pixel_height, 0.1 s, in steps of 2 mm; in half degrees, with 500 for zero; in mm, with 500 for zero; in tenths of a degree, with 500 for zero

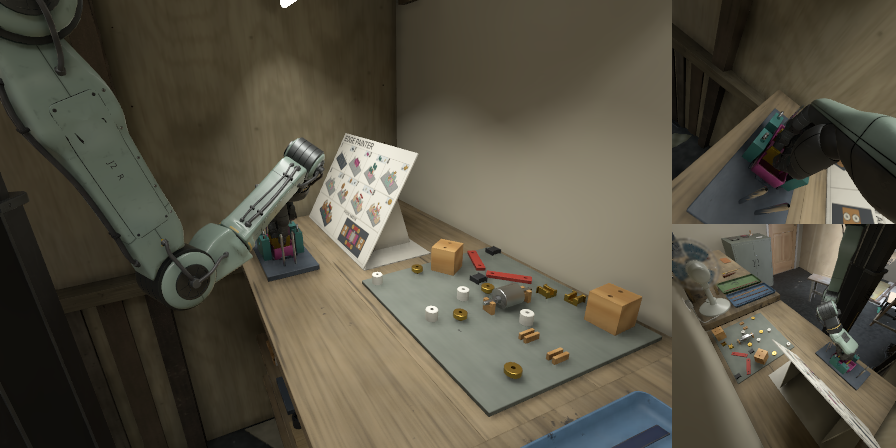R -169 382 909, -7 100 5, -47 -7 88, 0, tips 20 44 149, 31 65 150, 9 62 150, -13 51 67. Base. Camera 1277, -2 37 93, 100 7 0

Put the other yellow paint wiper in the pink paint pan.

R280236447500500500503t500499500i500502500m500502500r500499501 B500500500
